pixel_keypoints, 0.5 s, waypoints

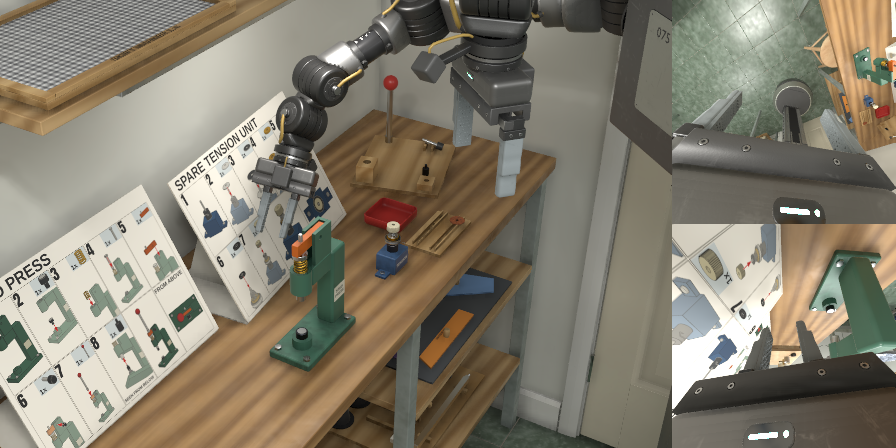R -117 9 1891, -26 96 -1, 95 26 -16, 34. L 167 -73 1170, 0 84 54, -29 -52 80, 110. Camera 1189, 0 -84 -54

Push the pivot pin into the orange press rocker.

R512378579474449580497466591 L654257500623364500669444500
